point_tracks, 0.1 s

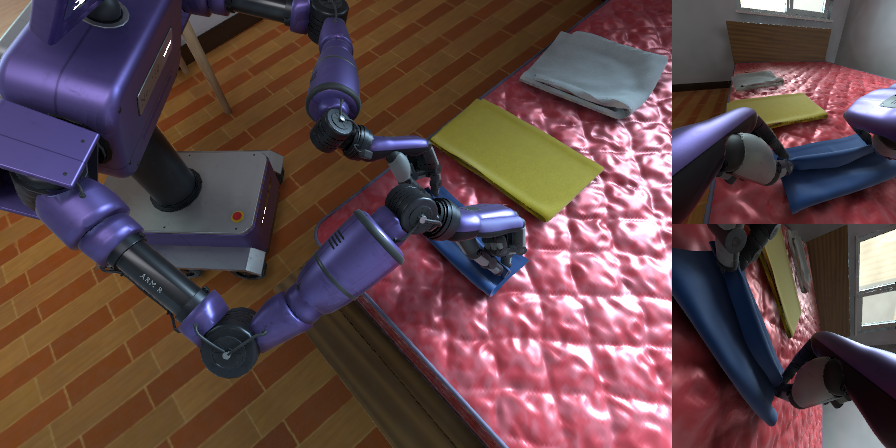R 402 107 919, 48 78 40, 78 -59 20, 0, tips 27 82 216, 27 110 219, 11 79 109, -18 76 98, -39 73 89. L 256 -81 1046, 47 78 42, -78 58 -21, 0, tips 27 -82 215, 27 -110 219, 11 -79 109, -18 -76 98, -39 -73 89. Camera 1363, -13 -49 -86
0: (480.4, 228.7, 0.870)
1: (493.0, 268.3, 0.917)
2: (498.6, 263.5, 0.921)
3: (0.027, 0.082, 0.216)
4: (0.027, 0.110, 0.219)
5: (0.011, 0.079, 0.109)
6: (-0.018, 0.076, 0.098)
7: (-0.039, 0.073, 0.089)
10: (408.8, 158.7, 0.995)
11: (422.3, 196.6, 1.044)
12: (427.4, 192.6, 1.048)
13: (0.027, -0.082, 0.215)
14: (0.027, -0.110, 0.219)
15: (0.011, -0.079, 0.109)
16: (-0.018, -0.076, 0.098)
17: (-0.039, -0.073, 0.089)

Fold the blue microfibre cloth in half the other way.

0: (480.5, 228.6, 0.870)
1: (493.3, 268.2, 0.916)
2: (498.9, 263.2, 0.920)
3: (0.026, 0.072, 0.216)
4: (0.027, 0.105, 0.217)
5: (0.011, 0.077, 0.117)
6: (-0.018, 0.073, 0.104)
7: (-0.038, 0.071, 0.094)
10: (409.1, 158.3, 0.995)
11: (422.6, 196.2, 1.044)
12: (427.8, 192.2, 1.048)
13: (0.027, -0.072, 0.216)
14: (0.027, -0.106, 0.218)
15: (0.011, -0.077, 0.114)
16: (-0.018, -0.074, 0.104)
17: (-0.038, -0.071, 0.095)
